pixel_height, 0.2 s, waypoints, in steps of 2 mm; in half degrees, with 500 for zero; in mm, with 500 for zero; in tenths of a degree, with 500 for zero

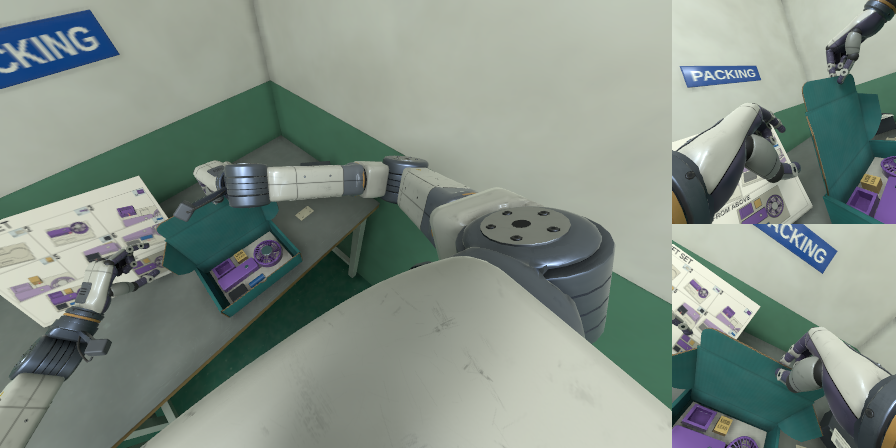R -297 436 367, -37 92 14, -63 -36 69, 0, tips 15 42 123, 17 53 126, 6 43 69, -10 40 61, -21 40 55. L -457 521 242, 31 59 75, 13 75 -64, 36, tips 15 -12 124, 15 -82 126, 7 -44 74, -10 -40 66, -21 -39 59. Base. Camera 1518, 0 83 56, 100 0 0

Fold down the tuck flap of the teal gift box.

R215201538514500514500t503525488i505472485m500500498r500500499l500500499 L147259498500500500501t500500499i500499500m500500501r500500500l499500501 B500500500
